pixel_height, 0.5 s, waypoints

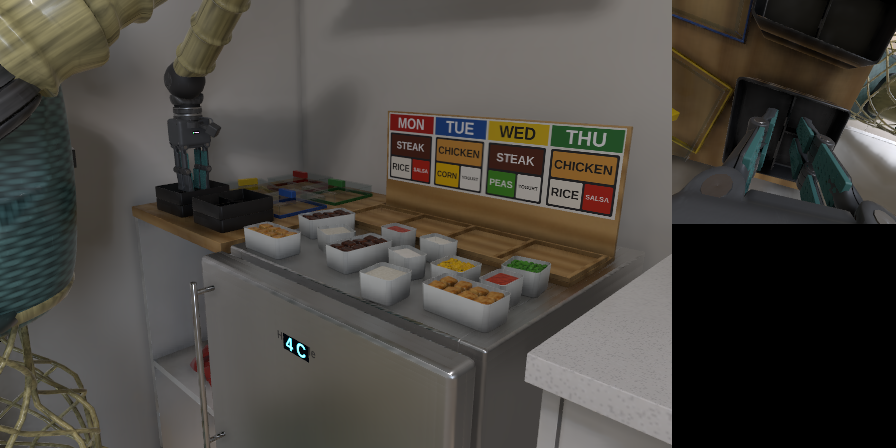R -332 251 1241, 0 100 1, -70 1 -71, 28. Base. Camera 315, 0 27 96, 100 1 0

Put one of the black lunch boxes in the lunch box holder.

R193187052499501500500
